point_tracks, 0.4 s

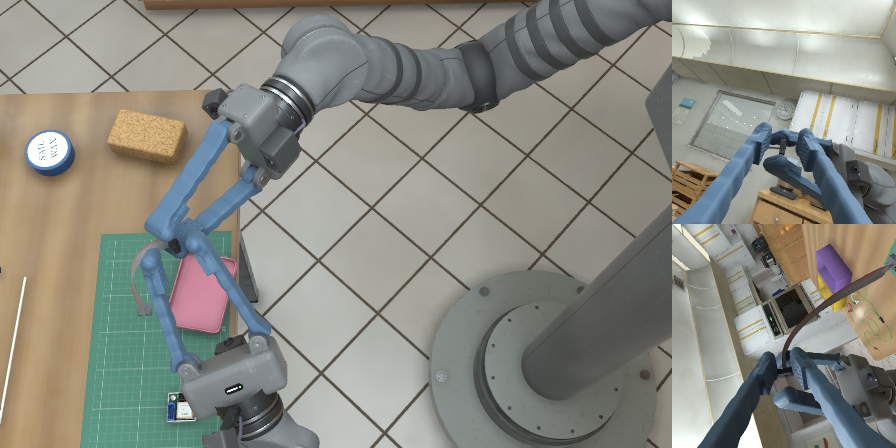R -162 9 724, -60 74 -30, 25 53 81, 16. L -153 32 707, -37 -89 -28, 93 -37 -4, 30. Camera 1808, 1 -40 -92
0: (247.4, 145.5, 0.759)
1: (161.8, 223.0, 0.709)
2: (177.6, 241.9, 0.738)
10: (226.7, 360.2, 0.741)
11: (199.4, 246.2, 0.706)
12: (151.6, 265.5, 0.709)

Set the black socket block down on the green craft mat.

0: (236.8, 150.6, 0.756)
1: (157.7, 236.5, 0.712)
2: (165.8, 245.7, 0.730)
10: (253.0, 398.7, 0.748)
11: (234.7, 281.1, 0.719)
12: (164.5, 313.1, 0.722)
